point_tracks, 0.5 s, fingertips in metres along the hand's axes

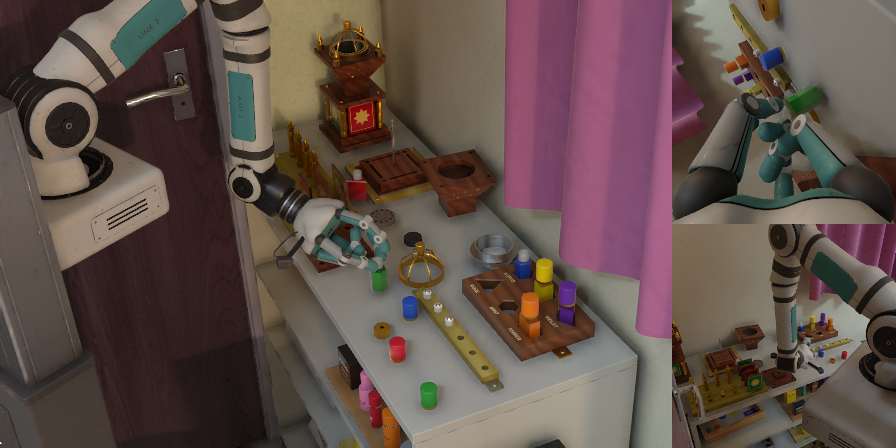R 63 63 1806, 82 56 -12, 34 -30 89, 16, tips 0 -15 147, -22 7 87, -9 -14 111, -9 13 147, -39 -13 146. Base. Camera 1115, -8 -83 -55
0: (314.5, 220.2, 1.820)
1: (368.9, 263.7, 1.790)
2: (375.4, 256.7, 1.822)
3 thumb: (0.000, -0.015, 0.147)
4 index: (-0.022, 0.007, 0.087)
5 middle: (-0.009, -0.014, 0.111)
6 ring: (-0.009, 0.013, 0.147)
7 little: (-0.039, -0.013, 0.146)
base: (0.000, 0.000, 0.000)

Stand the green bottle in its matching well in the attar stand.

0: (314.5, 220.3, 1.820)
1: (370.3, 262.2, 1.797)
2: (373.9, 258.3, 1.815)
3 thumb: (0.000, -0.008, 0.142)
4 index: (-0.020, 0.007, 0.093)
5 middle: (-0.012, -0.016, 0.105)
6 ring: (-0.005, 0.006, 0.143)
